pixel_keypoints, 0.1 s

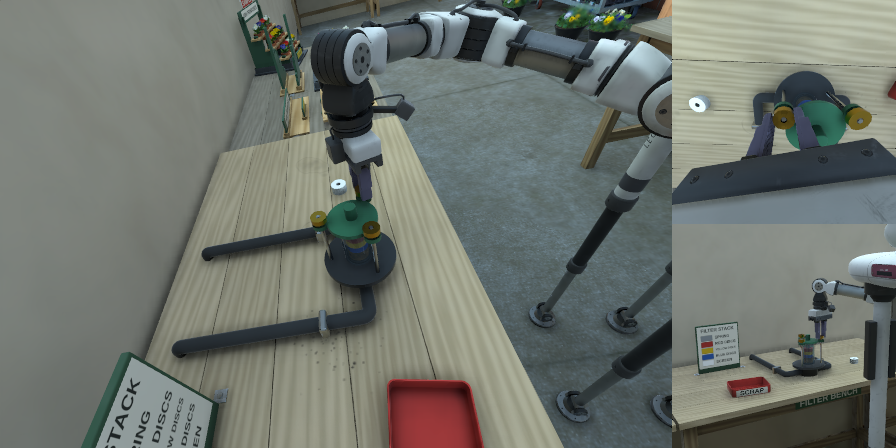R 48 -68 557, 18 69 70, 33 63 -71, 28. Base. Camera 534, -19 -69 -70

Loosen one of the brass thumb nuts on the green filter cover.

R515357500519431509532458490 B500500500
